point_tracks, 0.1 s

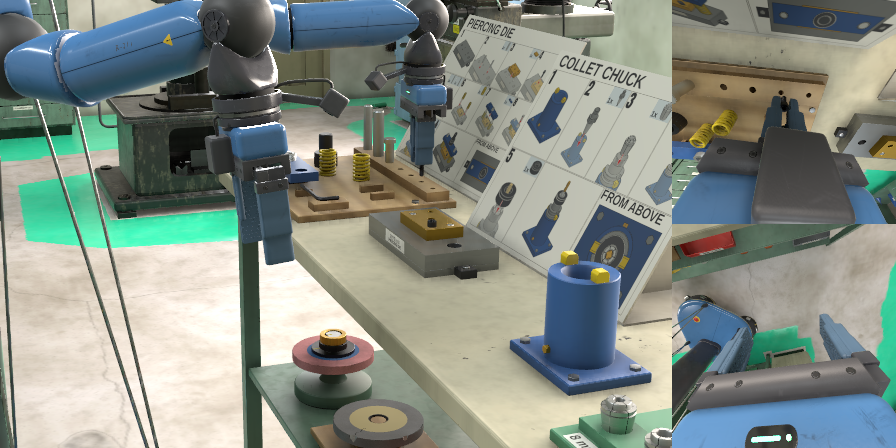R -72 17 1153, 11 97 23, 30 19 -93, 94. L 141 -112 1848, 0 96 29, 24 29 -93, 11. Base. Camera 489, 0 -96 -29
0: (249.7, 124.2, 1.125)
1: (252.1, 228.4, 1.206)
2: (279.0, 251.0, 1.099)
10: (422.4, 82.7, 1.813)
11: (423.7, 157.1, 1.833)
12: (417.7, 152.7, 1.863)
base: (0.000, 0.000, 0.000)

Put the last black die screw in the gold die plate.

0: (249.4, 124.5, 1.124)
1: (251.8, 228.7, 1.205)
2: (278.8, 251.4, 1.099)
10: (424.1, 73.2, 1.776)
11: (425.1, 148.4, 1.802)
12: (419.3, 145.8, 1.820)
